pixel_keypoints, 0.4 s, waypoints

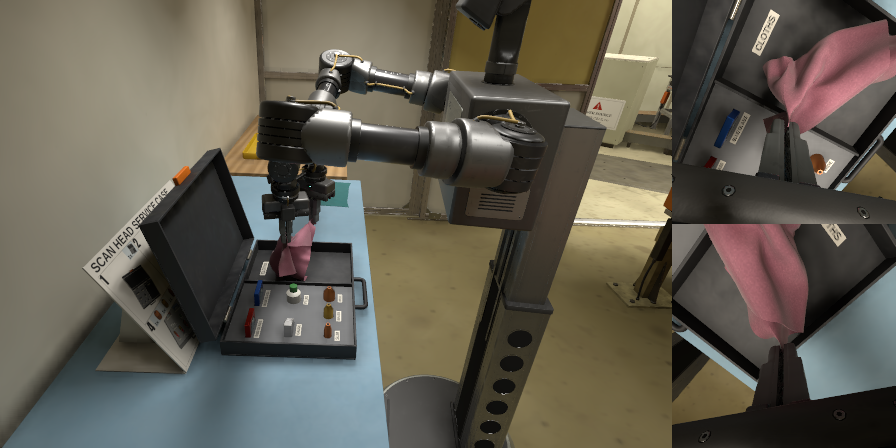R -64 -19 1178, -3 88 47, -85 -27 45, 2. L -130 35 1054, -6 84 54, 96 -9 25, 3. Base. Camera 697, 3 -88 -47

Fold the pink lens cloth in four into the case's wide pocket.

R476384494477445498473444491 L463416461469482462457484456 B500500500
